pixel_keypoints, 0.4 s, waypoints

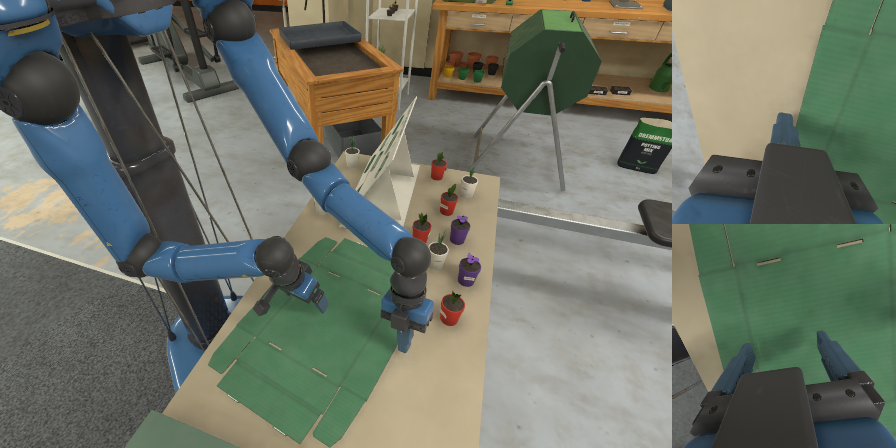R -72 178 912, 20 52 83, 85 33 -41, 90. L 148 258 812, 4 88 48, -85 -22 47, 0. Base. Camera 1573, -3 -76 -65

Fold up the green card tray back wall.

R456590516 L568620520560681520570688517 B500500500
